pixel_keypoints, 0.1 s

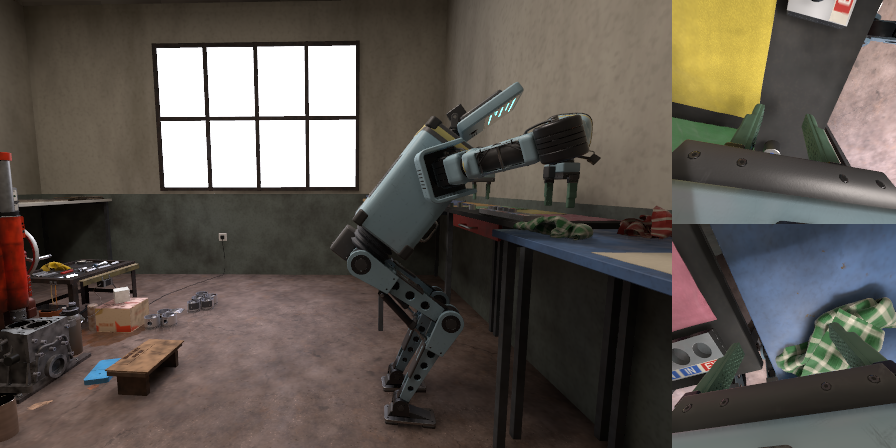R 695 -66 1042, 0 99 11, -9 11 -99, 110. L 714 -133 1645, 1 99 10, -100 0 4, 50. Base. Camera 921, 0 -99 -11

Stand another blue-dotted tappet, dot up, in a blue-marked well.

R723409500709466500732469500 L640423526633458526646458526 B500500500
